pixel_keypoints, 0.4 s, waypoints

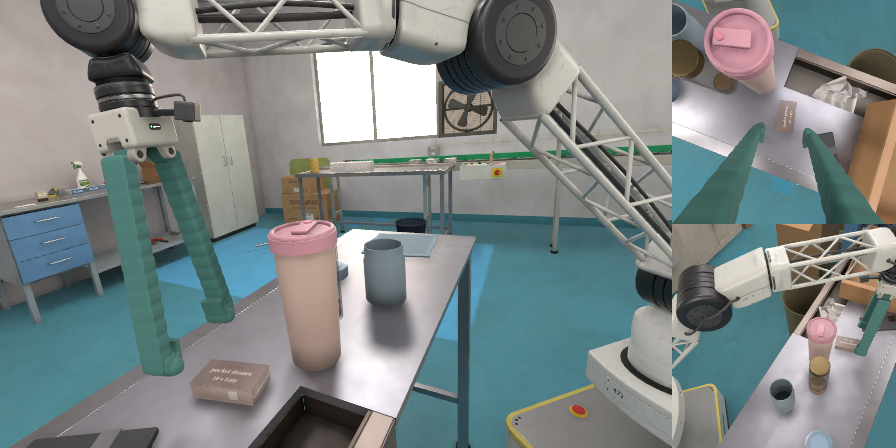R -206 156 494, 15 96 24, -25 27 -93, 100. Camera 348, -9 -96 -25

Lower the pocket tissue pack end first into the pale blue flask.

R338555506382638499333707512
